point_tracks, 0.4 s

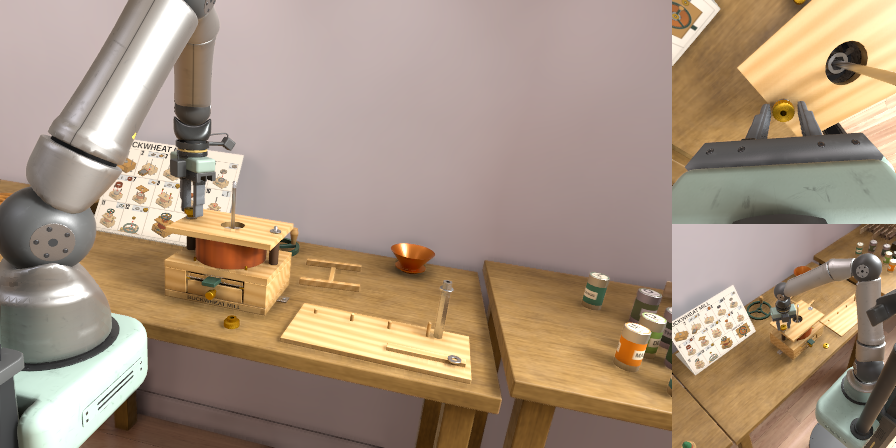R -323 -35 1072, -10 95 30, 73 27 -63, 38. Base. Camera 499, 10 -95 -30
0: (191.5, 154.4, 1.036)
1: (184.2, 204.3, 1.090)
2: (198.3, 210.8, 1.054)
base: (0.000, 0.000, 0.000)

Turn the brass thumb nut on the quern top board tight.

0: (191.3, 154.8, 1.036)
1: (180.8, 205.4, 1.083)
2: (201.4, 210.5, 1.061)
